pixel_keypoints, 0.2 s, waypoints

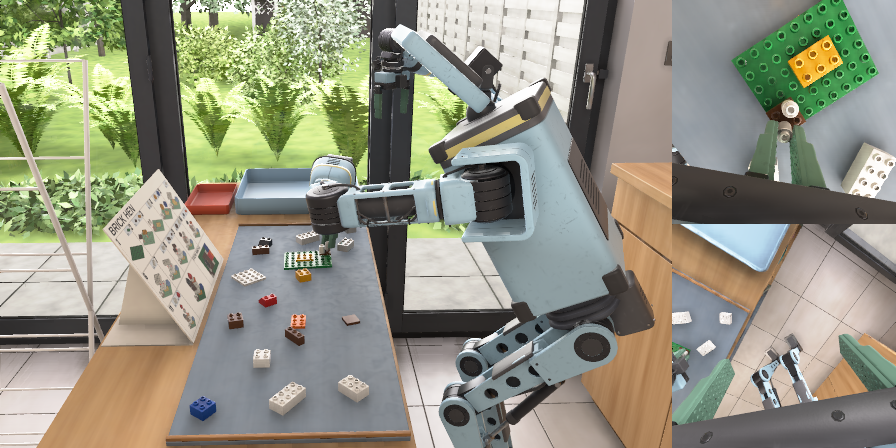R 170 -345 1805, 0 93 36, 70 -26 66, 110. L -21 52 1626, -13 97 21, -75 -23 62, 14. Base. Camera 1446, 0 -93 -36

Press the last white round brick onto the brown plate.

R555272500 L497463500488525498495528502 B500500500
